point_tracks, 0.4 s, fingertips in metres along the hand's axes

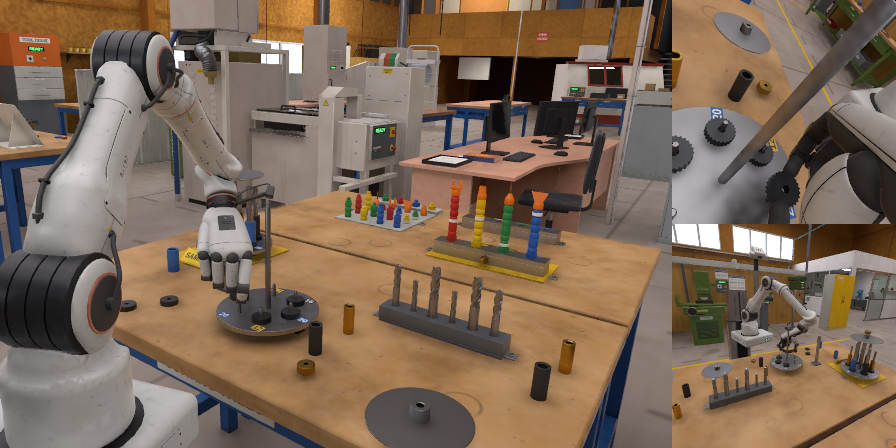R -208 159 1143, -3 96 27, 28 27 -92, 19, tips 24 39 155, 25 93 156, 9 64 89, -14 61 79, -31 59 72. Base. Camera 539, 3 -96 -28
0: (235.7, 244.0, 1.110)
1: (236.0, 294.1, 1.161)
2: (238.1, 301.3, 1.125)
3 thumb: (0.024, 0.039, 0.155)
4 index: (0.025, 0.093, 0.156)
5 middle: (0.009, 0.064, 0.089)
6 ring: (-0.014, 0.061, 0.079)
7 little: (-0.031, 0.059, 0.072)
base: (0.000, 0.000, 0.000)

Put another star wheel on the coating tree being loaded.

0: (236.0, 248.3, 1.113)
1: (236.7, 299.4, 1.157)
2: (238.0, 303.9, 1.135)
3 thumb: (0.025, 0.049, 0.151)
4 index: (0.026, 0.083, 0.152)
7 little: (-0.030, 0.059, 0.073)
